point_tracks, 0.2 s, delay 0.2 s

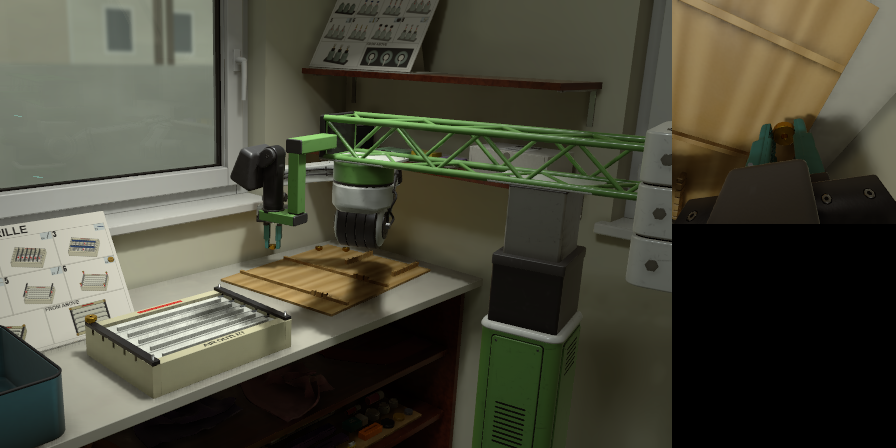R -195 62 2114, -4 97 25, -100 -6 7, 23. Base. Camera 678, 3 -97 -25
0: (272.3, 205.1, 2.084)
1: (278.8, 243.4, 2.112)
2: (264.9, 242.6, 2.115)
base: (0.000, 0.000, 0.000)

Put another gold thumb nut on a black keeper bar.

0: (255.0, 209.0, 1.991)
1: (258.0, 248.6, 2.021)
2: (251.2, 248.6, 2.018)
